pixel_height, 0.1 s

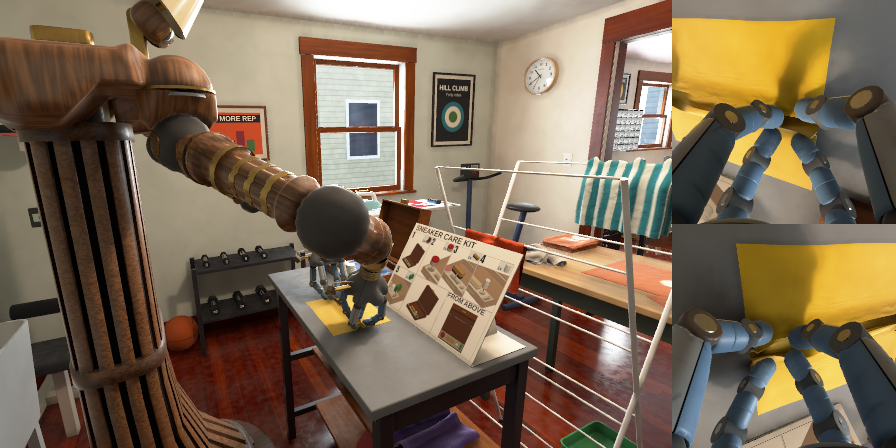R 50 514 973, -17 92 36, 39 -27 88, 23, tips 0 -28 177, 19 0 179, 0 14 179, -26 1 178. L -28 514 1149, 16 92 -37, -91 28 30, 25, tips 0 28 177, 14 0 179, 0 -17 179, -25 -1 179. Base. Camera 539, -1 22 98, 100 3 0

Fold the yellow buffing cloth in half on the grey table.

R358319019501499499495t500502502i494500500m500495500r504499501 L332294019500500499495t500499502i494500500m500505500r505501500 B500500500
